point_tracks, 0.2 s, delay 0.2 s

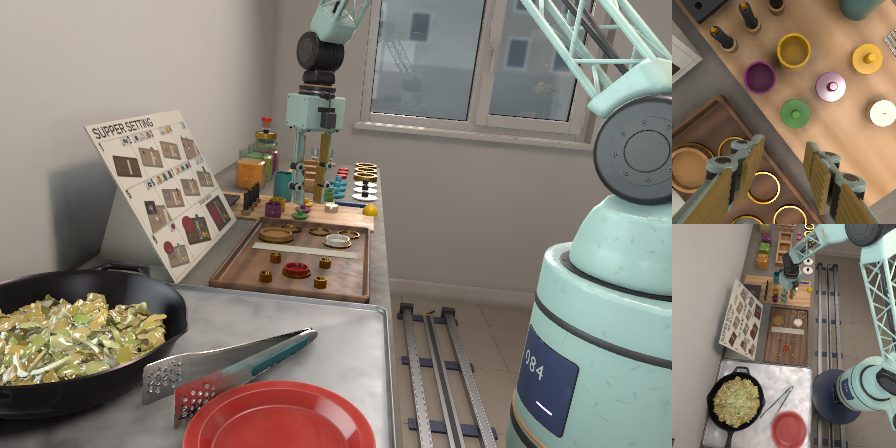R -67 -76 1293, -9 96 27, 75 -11 65, 52. Base. Camera 385, 9 -96 -28
0: (311.9, 144.8, 1.261)
1: (296.6, 193.7, 1.269)
2: (319.2, 191.7, 1.316)
base: (0.000, 0.000, 0.000)

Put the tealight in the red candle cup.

0: (329.3, 142.2, 1.351)
1: (315.1, 187.9, 1.362)
2: (335.6, 185.9, 1.408)
